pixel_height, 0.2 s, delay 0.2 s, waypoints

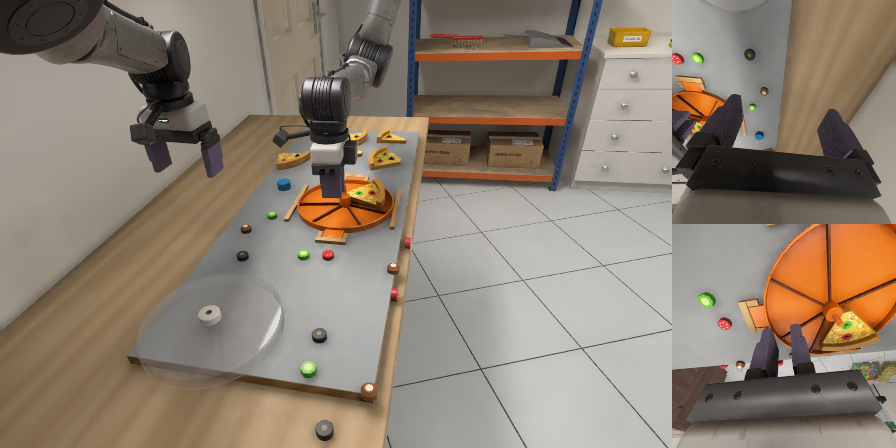R -30 393 735, 0 100 0, 18 0 98, 19. L -272 297 670, 0 100 0, -95 0 30, 94. Base. Camera 495, -3 54 84, 100 6 0

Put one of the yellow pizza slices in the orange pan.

R345173120502459499520 L187163198 B500500500
